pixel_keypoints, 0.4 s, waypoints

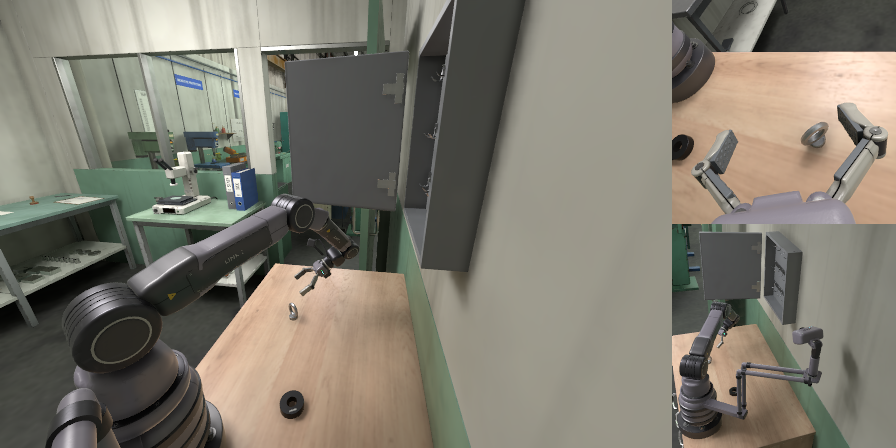R -121 195 806, -79 60 -8, -30 -27 92, 92. Camera 607, 0 -94 -35

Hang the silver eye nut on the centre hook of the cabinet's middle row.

R482567580468620570450596537
